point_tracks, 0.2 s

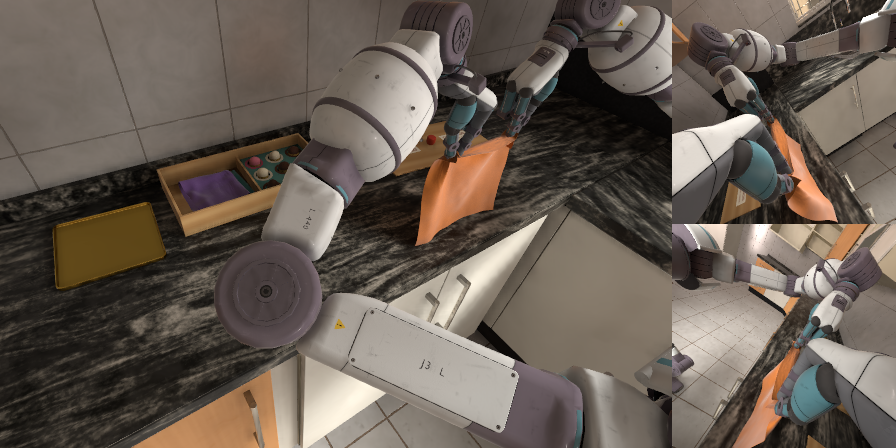R 385 -211 825, -7 72 69, -83 34 -44, 0, tips 21 46 154, 25 65 155, 9 55 79. L 239 -152 753, -7 71 70, -84 34 -43, 0, tips 21 -45 154, 26 -64 155, 9 -56 79. Base. Camera 662, 7 -72 -70
0: (536.0, 71.3, 0.742)
1: (514.9, 125.1, 0.830)
2: (509.1, 127.2, 0.821)
3: (0.021, 0.046, 0.154)
4: (0.025, 0.065, 0.155)
5: (0.009, 0.055, 0.079)
10: (475.5, 88.8, 0.668)
11: (451.8, 147.9, 0.748)
12: (458.9, 145.3, 0.757)
13: (0.021, -0.045, 0.154)
14: (0.026, -0.064, 0.155)
15: (0.009, -0.056, 0.079)
base: (0.000, 0.000, 0.000)

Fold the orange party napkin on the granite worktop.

0: (522.6, 76.8, 0.768)
1: (503.4, 128.3, 0.856)
2: (497.7, 130.4, 0.847)
3: (0.023, 0.069, 0.146)
4: (0.028, 0.045, 0.147)
10: (462.8, 94.4, 0.695)
11: (441.2, 150.9, 0.775)
12: (448.1, 148.4, 0.783)
13: (0.023, -0.065, 0.147)
14: (0.028, -0.046, 0.148)
